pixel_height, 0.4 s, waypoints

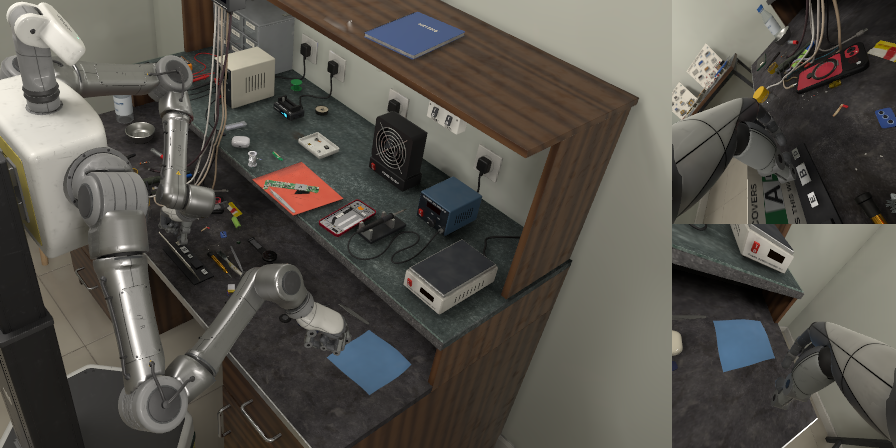R 79 1207 1024, 0 100 0, 100 0 -9, 8, tips 17 33 122, 19 68 124, 7 47 80, -11 44 71. L -340 1304 1479, -12 99 -5, 64 3 -77, 4, tips 17 -36 122, 19 -65 124, 7 -47 80, -11 -43 71. Base. Camera 1341, 5 63 77, 100 -9 0

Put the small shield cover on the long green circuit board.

R324347134500500500501t500499500i500500500m500500500r500500500 L177243013t500501500i500500500m500500500r500500500 B500500500
